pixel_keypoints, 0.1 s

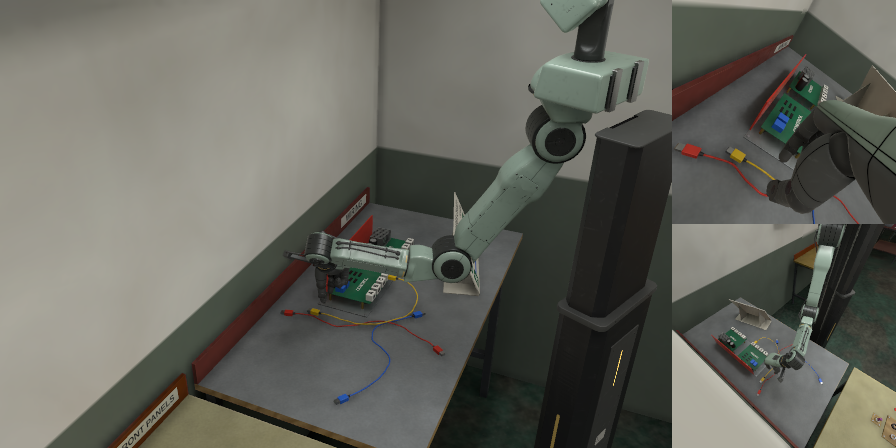R -25 203 1934, -6 86 50, 40 -44 80, 16, tips 19 31 149, 20 80 150, 8 52 90, -13 48 80. Base. Camera 1221, -1 -88 -48

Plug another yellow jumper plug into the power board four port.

R493550499488607497494595501t500500500i500500500m500500499r500500500 B536500499
